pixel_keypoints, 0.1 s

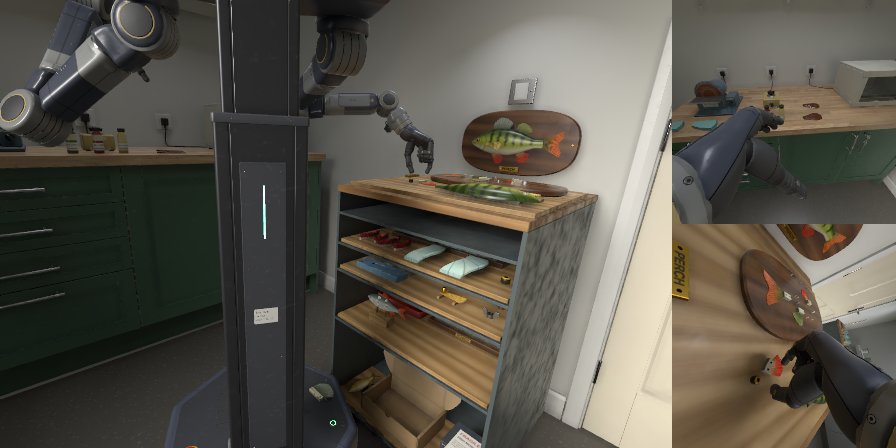R 272 -176 1053, -3 100 -8, 100 3 4, 21, tips 15 22 124, 15 72 125, 6 44 74, -10 40 66, -22 39 59. L -586 -436 949, 20 59 78, 79 38 -48, 96, tips 15 12 123, 21 -106 124, 4 -106 125, -13 -107 122, -28 -104 102. Base. Camera 1010, 4 -96 -26

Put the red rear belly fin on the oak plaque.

R583365501578418501587419500t500500500i500500500m500500500r500500500l500500500 L269212500310281500290272500 B500500500
